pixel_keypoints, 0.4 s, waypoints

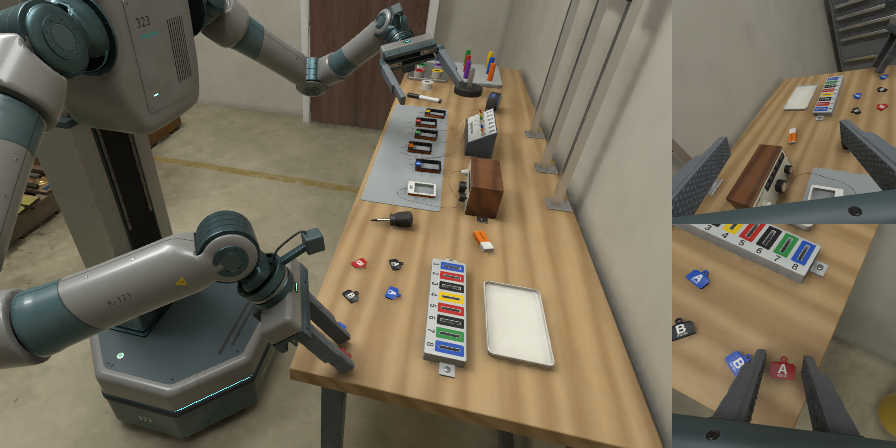R 9 194 642, 54 65 53, 9 59 -80, 42. L 217 -309 959, 28 81 -51, -96 28 -7, 128. Camera 1284, 3 -81 -59

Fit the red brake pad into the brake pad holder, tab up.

R459624502504678478506695528 L573251500562311500622287500
